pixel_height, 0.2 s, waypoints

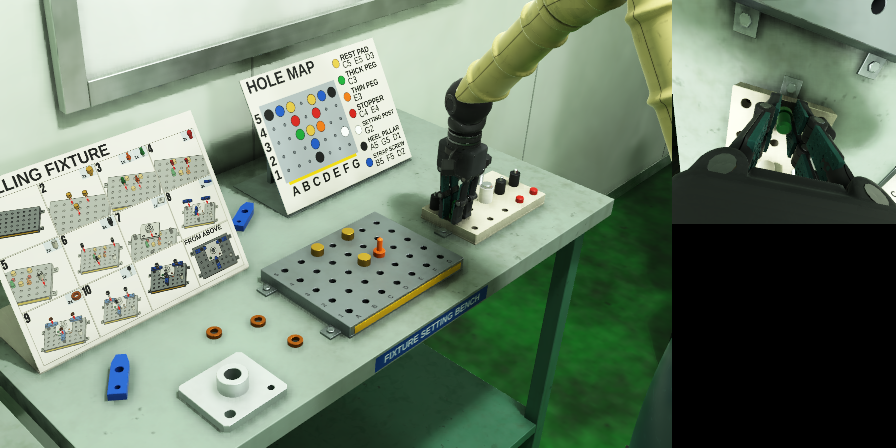R 261 869 1472, 0 100 0, -71 0 70, 19. Camera 913, 2 53 85, 100 -3 0

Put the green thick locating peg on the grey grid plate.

R455197071500501500482
